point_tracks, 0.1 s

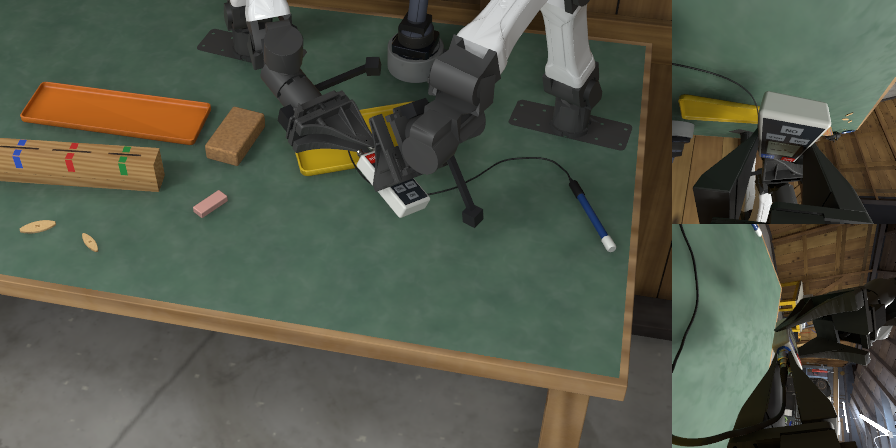R 52 -120 1665, 57 73 -38, 17 -55 -82, 14. L 84 -64 1629, -57 20 80, -75 29 -60, 55. Camera 1250, -4 -69 -72
0: (324.2, 88.7, 1.710)
1: (367.1, 150.3, 1.679)
2: (371.5, 136.6, 1.651)
10: (445.0, 159.7, 1.534)
11: (373.9, 186.6, 1.607)
12: (410.1, 173.1, 1.652)

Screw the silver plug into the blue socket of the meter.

0: (324.0, 89.4, 1.711)
1: (369.8, 147.6, 1.676)
2: (368.6, 140.4, 1.654)
10: (444.8, 159.9, 1.533)
11: (376.2, 185.9, 1.610)
12: (407.5, 174.4, 1.649)
